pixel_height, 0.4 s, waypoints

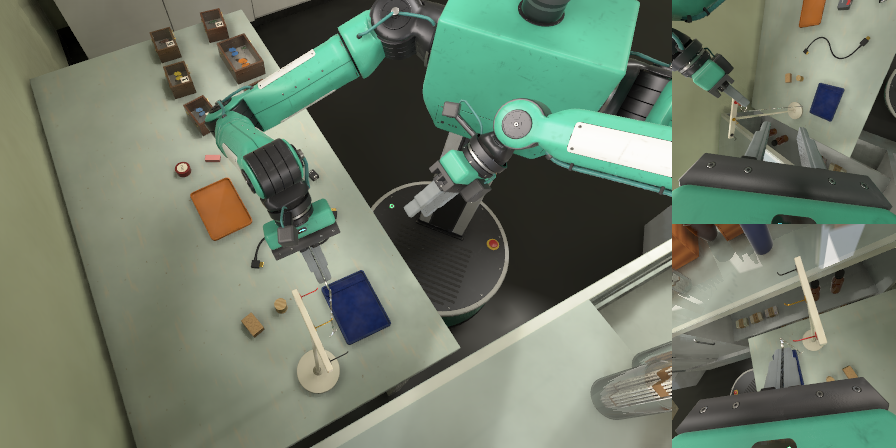R -20 726 288, 34 81 -47, -91 17 -37, 2. L 147 670 385, -61 76 -24, 66 65 38, 40. Camera 1104, 0 88 47, 100 -1 0

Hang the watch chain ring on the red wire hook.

R319273381500500500502 L419207434
